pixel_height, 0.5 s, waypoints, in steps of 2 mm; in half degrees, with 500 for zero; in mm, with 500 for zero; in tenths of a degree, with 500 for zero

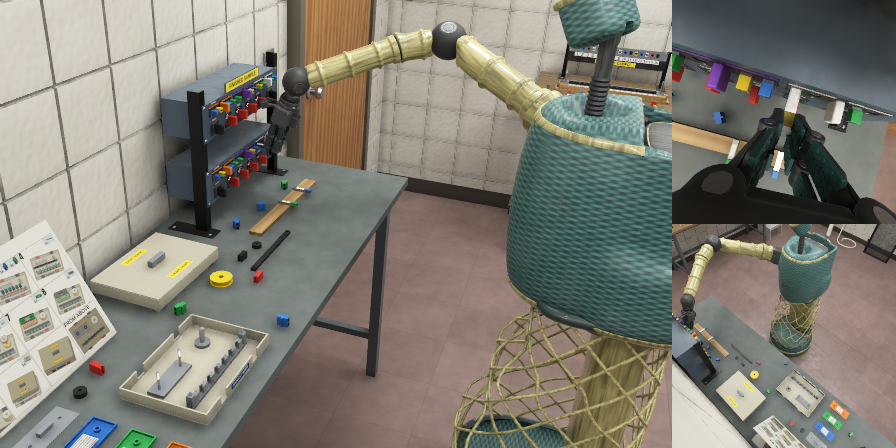R -173 802 2075, -32 94 12, 34 0 94, 12. Base. Camera 1851, 2 46 89, 100 -4 0

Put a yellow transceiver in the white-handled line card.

R273144524500500500515 B500500500
